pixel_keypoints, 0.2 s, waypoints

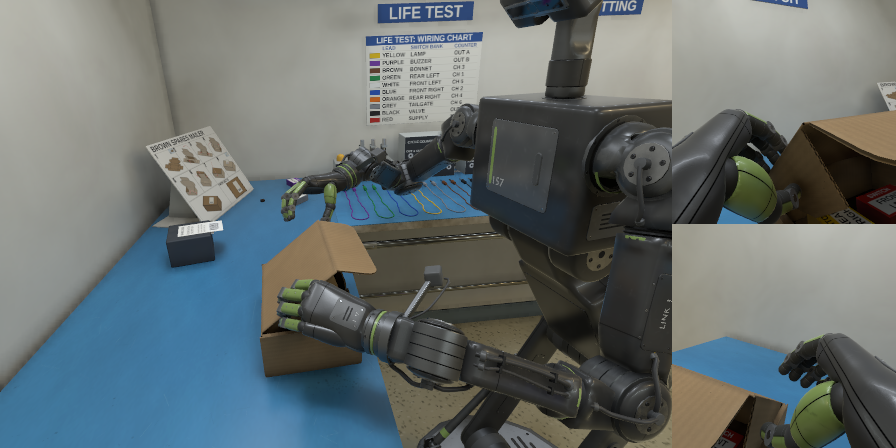R -61 -8 821, -24 91 -34, -86 -36 -36, 55, tips 14 14 124, 21 83 125, 4 84 125, -12 83 122, -27 84 110. L -48 130 614, -48 25 84, 77 57 28, 28, tips 14 -29 123, 21 -71 125, 4 -73 126, -13 -67 121, -27 -69 109. Base. Camera 1365, -4 -93 -38

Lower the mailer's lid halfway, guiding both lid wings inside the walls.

R489398455495487478456469479t501493500i500505500m500504500r500507500l500503500 L507613502482635503456609501t501505501i500502500m500503499r500499500l500500500 B500500500
